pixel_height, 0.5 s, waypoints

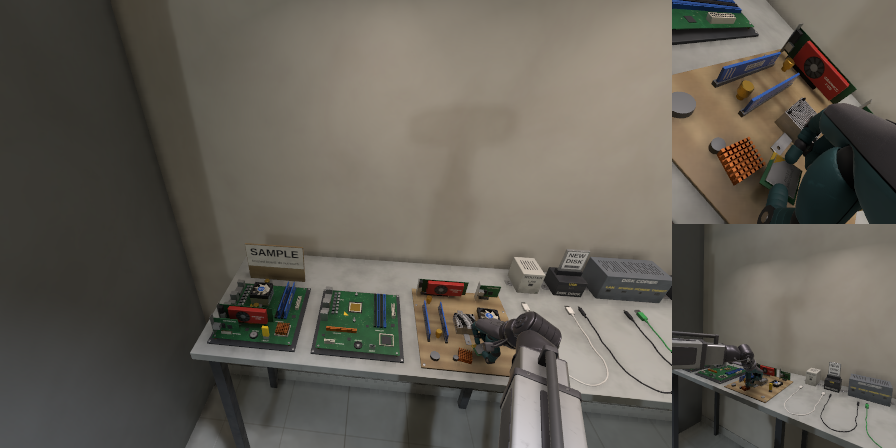R 394 753 576, -1 100 0, -12 0 99, 7, tips 18 27 104, 18 66 105, 6 32 73, -8 29 66, -17 31 58. Base. Camera 782, 0 52 85, 100 0 0

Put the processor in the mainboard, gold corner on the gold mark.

R443330049500459500493t500504499i500496498m500500500r500500498l501500501 B500500500
